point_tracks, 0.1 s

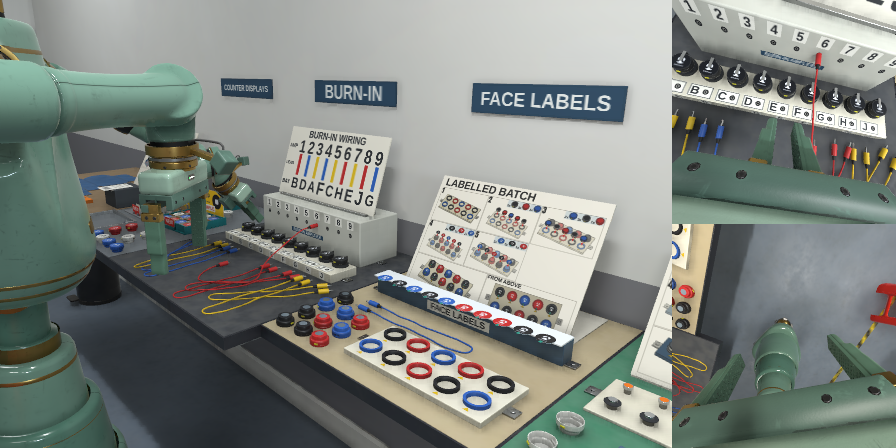R -219 38 772, 0 96 28, -20 27 -94, 110. L -222 -21 1508, 47 64 61, 66 20 -73, 21. Base. Camera 528, -1 -96 -28
0: (173.0, 165.7, 0.738)
1: (199.7, 236.0, 0.833)
2: (156.7, 265.5, 0.711)
10: (229.0, 185.7, 1.435)
11: (258.8, 216.7, 1.493)
12: (250.7, 213.9, 1.523)
base: (0.000, 0.000, 0.000)

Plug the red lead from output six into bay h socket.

0: (173.2, 165.8, 0.738)
1: (199.9, 236.2, 0.833)
2: (156.9, 265.7, 0.711)
10: (207.0, 186.7, 1.419)
11: (236.9, 219.1, 1.476)
12: (229.1, 216.2, 1.505)
